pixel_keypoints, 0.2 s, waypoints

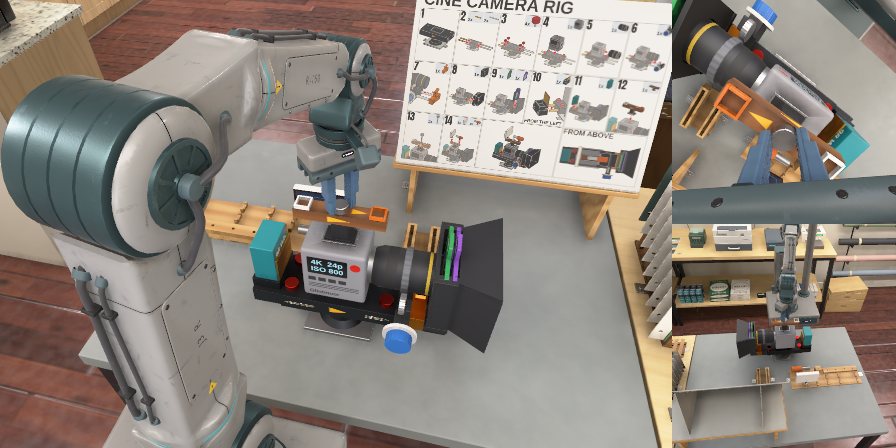R 7 -34 744, 2 71 71, -88 35 -32, 23. Base. Camera 795, -2 -71 -71

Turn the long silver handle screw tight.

R502369500513461498494471502 B500500500
